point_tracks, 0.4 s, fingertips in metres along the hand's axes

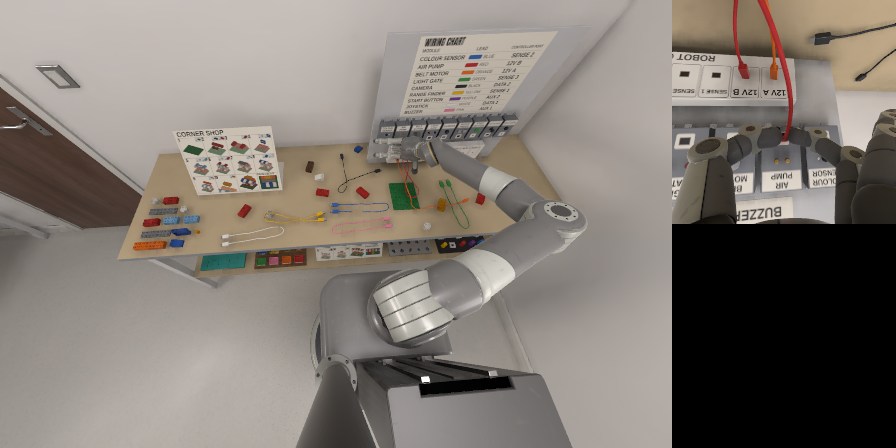R 301 -359 1037, -17 -39 90, -98 11 -14, 5, tips 0 -15 155, 30 122 159, 0 14 160, -30 125 157. Base. Head -4 62. Camera 923, 0 -47 -88
0: (412.6, 147.6, 0.928)
1: (402.6, 145.2, 1.038)
2: (397.5, 145.6, 1.035)
3 thumb: (0.000, -0.015, 0.155)
4 index: (0.030, 0.122, 0.159)
5 middle: (0.000, 0.014, 0.160)
6 ring: (-0.030, 0.125, 0.157)
base: (0.000, 0.000, 0.000)
head: (-0.070, 1.081)

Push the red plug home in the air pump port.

0: (411.4, 145.2, 0.935)
1: (401.9, 143.1, 1.045)
2: (396.2, 143.5, 1.042)
3 thumb: (0.000, -0.017, 0.160)
4 index: (0.030, 0.125, 0.157)
6 ring: (-0.030, 0.125, 0.156)
base: (0.000, 0.000, 0.001)
head: (-0.068, 1.081)
